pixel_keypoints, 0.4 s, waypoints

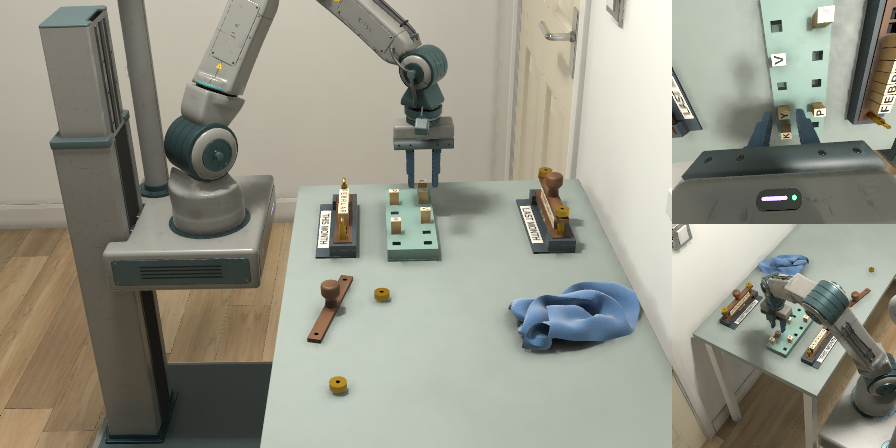R 167 -84 1730, 4 88 47, -100 3 5, 34. Camera 1594, -4 -88 -47

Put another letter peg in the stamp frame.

R586367508
